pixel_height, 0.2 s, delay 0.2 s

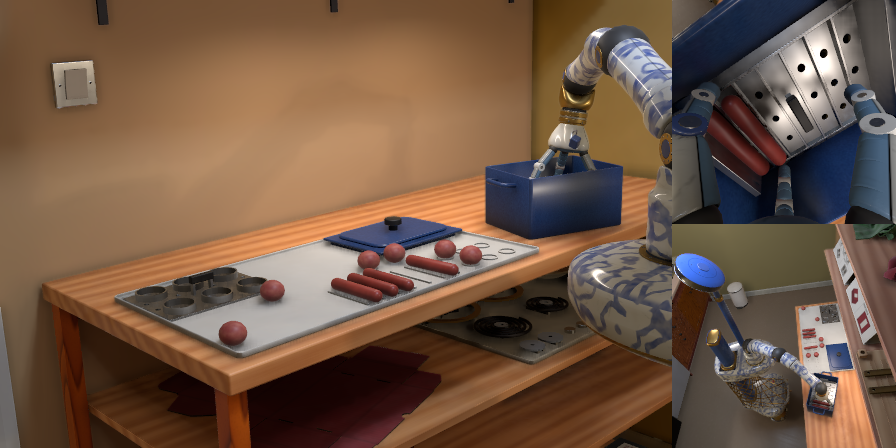R 485 431 1927, -17 98 -8, -79 -9 61, 142, tips 0 -83 146, 69 40 147, -71 42 146. Base. Camera 505, -1 25 97, 100 4 0

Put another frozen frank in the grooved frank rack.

R560187080t500500500i503501499m498501500 B500500500
